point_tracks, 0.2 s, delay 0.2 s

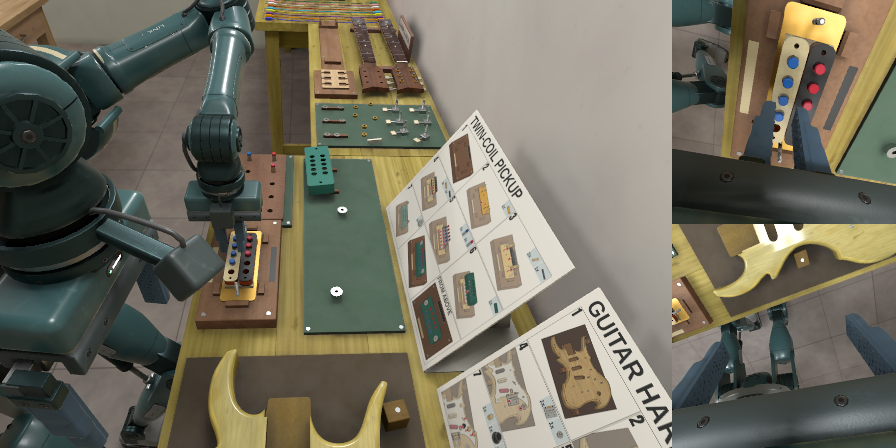R -163 100 333, -5 73 68, -7 68 -73, 110. L -178 34 738, -5 73 68, 100 -1 8, 17. Base. Camera 1471, 5 -73 -68
0: (66.0, 243.4, 0.251)
1: (155.9, 285.9, 0.381)
2: (81.8, 439.7, 0.286)
10: (222.2, 187.8, 0.656)
11: (242.4, 242.7, 0.739)
12: (220.2, 242.9, 0.736)
base: (0.000, 0.000, 0.000)

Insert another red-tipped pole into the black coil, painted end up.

0: (67.1, 242.2, 0.252)
1: (156.4, 285.2, 0.381)
2: (82.5, 438.4, 0.286)
10: (240.2, 150.7, 0.726)
11: (256.7, 204.8, 0.809)
12: (236.5, 204.8, 0.807)
